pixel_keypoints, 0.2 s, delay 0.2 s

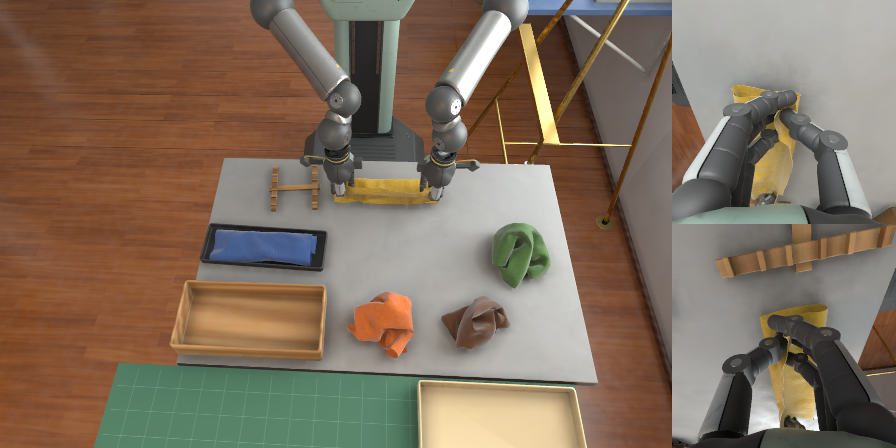R 17 -94 1319, 9 48 88, 6 -88 47, 0, tips 0 -2 144, 23 -7 143, 0 12 149, -23 -1 144. L 251 -82 1301, 0 49 87, -4 87 -49, 0, tips 0 4 145, 23 3 143, 0 -11 149, -23 1 145. Base. Camera 1870, -4 -54 -84

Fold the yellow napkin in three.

R502408497505453497506443497t500492500i500514504m500494497r500510503 L602415496t500506500i500488504m500504497r500489502 B500500500
